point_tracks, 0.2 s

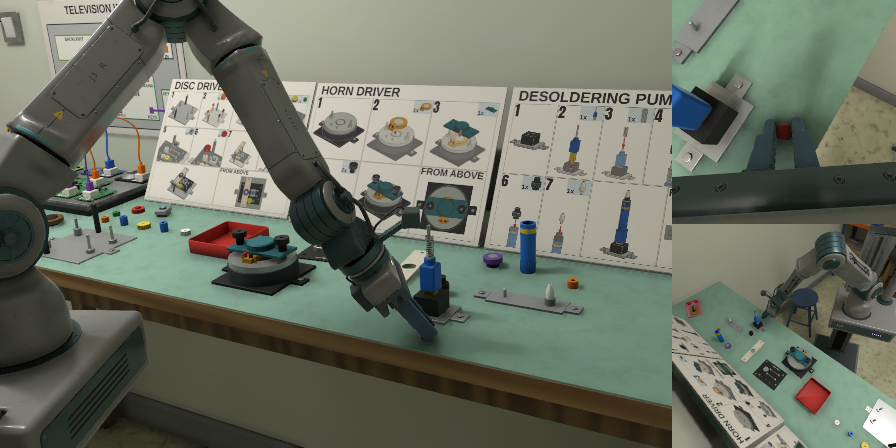R 126 144 1108, 64 71 28, 6 33 -94, 15. Base. Camera 518, -8 -94 -32
0: (370.8, 266.0, 1.074)
1: (422.6, 320.2, 1.125)
2: (426.7, 331.3, 1.092)
base: (0.000, 0.000, 0.000)

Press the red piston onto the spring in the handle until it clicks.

0: (370.2, 261.2, 1.072)
1: (423.0, 318.0, 1.116)
2: (425.3, 324.4, 1.097)
